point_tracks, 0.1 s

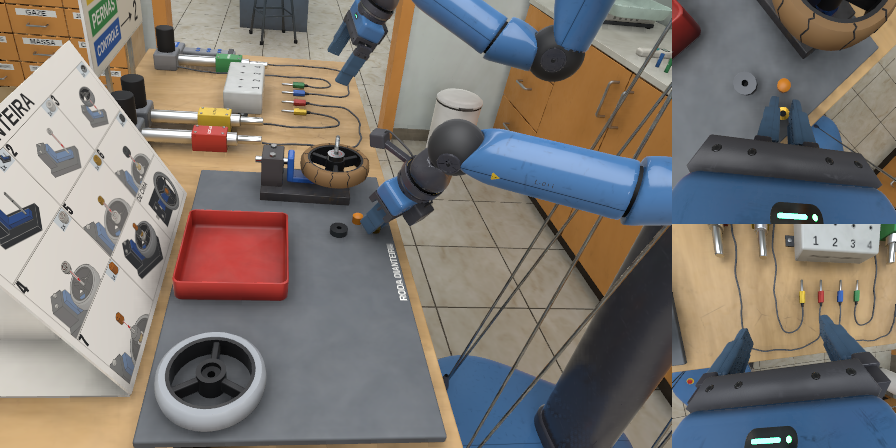R 7 -340 1100, -50 58 64, -16 -79 59, 94. L 65 -5 870, -43 44 79, 74 -34 58, 16. Camera 532, 10 -81 -59
0: (369.3, 14.6, 1.023)
1: (343.1, 79.1, 1.067)
2: (334.3, 46.2, 1.134)
10: (413.1, 184.8, 0.775)
11: (381.4, 216.6, 0.881)
12: (366.3, 223.9, 0.860)

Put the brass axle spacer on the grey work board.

0: (369.4, 14.7, 1.023)
1: (343.1, 79.1, 1.067)
2: (334.3, 46.2, 1.134)
10: (412.8, 186.5, 0.778)
11: (384.3, 216.6, 0.888)
12: (362.7, 227.2, 0.857)
